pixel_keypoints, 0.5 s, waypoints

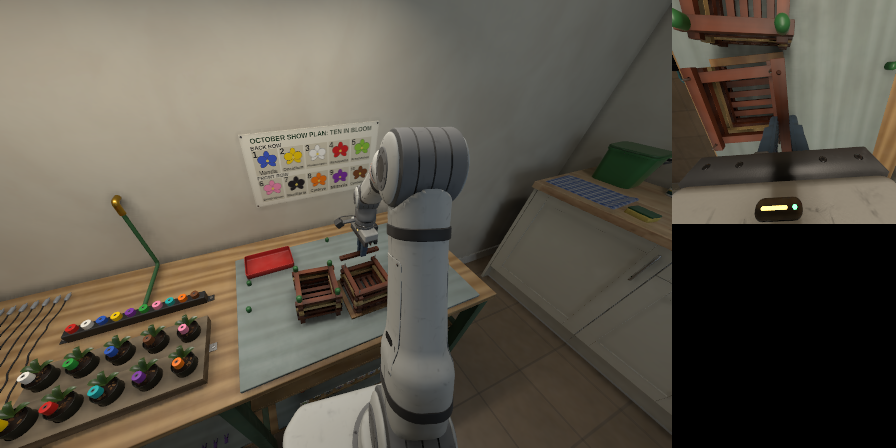R 92 96 802, 0 79 62, -35 -58 74, 15. Camera 726, 0 -79 -62

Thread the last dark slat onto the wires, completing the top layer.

R528504490527546498524541485
